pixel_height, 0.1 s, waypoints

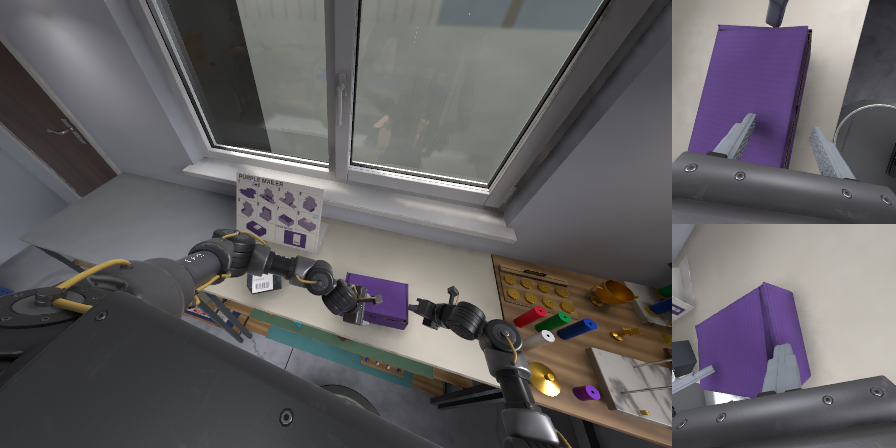R 269 783 306, -37 80 47, 84 51 -19, 0. L 106 772 294, 47 87 15, -21 28 -94, 70. Base. Camera 864, 0 74 67, 100 0 0

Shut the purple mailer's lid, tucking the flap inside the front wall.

R411308076499499499501 L365311079489500503499 B500500500
